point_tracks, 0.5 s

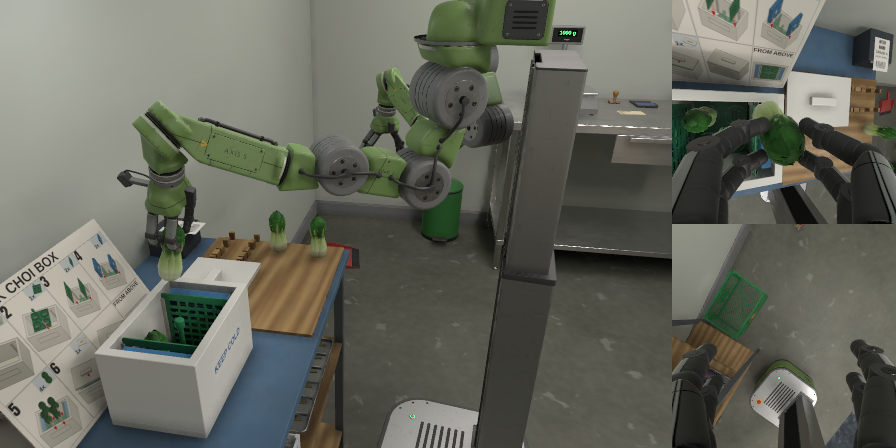R 156 -236 1798, -6 83 55, 93 -16 33, 126, tips 18 -74 147, 18 74 147, -18 74 147, -18 -74 147. L -319 19 1029, -16 68 72, 17 -70 70, 27, tips 19 22 146, 18 -21 146, -18 -24 146, -18 22 146. Base. Camera 759, -1 -90 -44
0: (384.5, 120.9, 1.731)
1: (361.1, 156.3, 1.773)
2: (399.6, 151.5, 1.822)
3: (0.018, -0.074, 0.147)
4: (0.018, 0.074, 0.147)
5: (-0.018, 0.074, 0.147)
6: (-0.018, -0.074, 0.147)
10: (167.7, 188.4, 0.943)
11: (176.2, 224.4, 1.045)
12: (166.9, 241.4, 1.013)
13: (0.019, 0.022, 0.146)
14: (0.018, -0.021, 0.146)
15: (-0.018, -0.024, 0.146)
16: (-0.018, 0.022, 0.146)
base: (0.000, 0.000, 0.000)

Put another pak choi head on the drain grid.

0: (384.6, 120.8, 1.731)
1: (361.2, 156.3, 1.773)
2: (399.7, 151.5, 1.822)
10: (156.8, 203.9, 0.906)
11: (170.0, 244.2, 1.002)
12: (163.2, 256.5, 0.979)
13: (0.018, 0.018, 0.145)
14: (0.018, -0.013, 0.144)
15: (-0.018, -0.014, 0.144)
16: (-0.018, 0.012, 0.143)
